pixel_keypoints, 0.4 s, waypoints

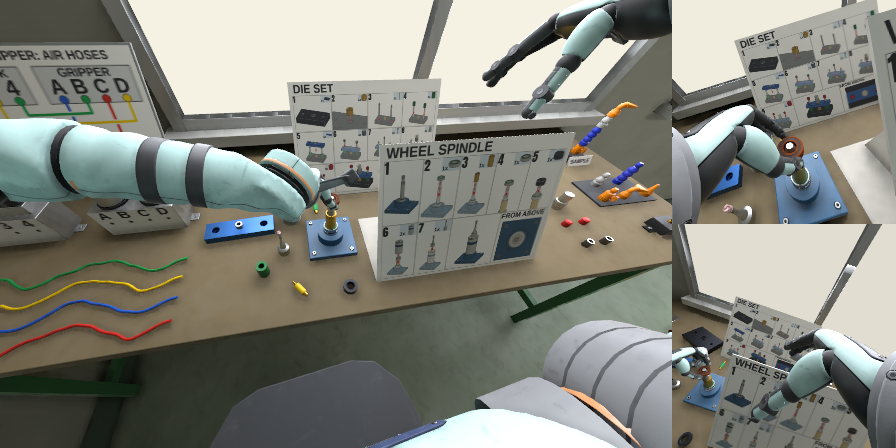R 214 -164 275, -50 54 68, -1 -79 62, 81, tips 13 -10 103, 18 89 104, 3 90 105. L -11 -54 475, 44 41 80, 33 75 -57, 17, tips 13 -18 104, 13 -59 105, 5 -37 58. Base. Head -15 44. Camera 493, 4 -62 -79

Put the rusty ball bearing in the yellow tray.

R813122500t500500500i500500500 L442359351485436390481424375t501488497i502513497m500500497 B500500500 E500500
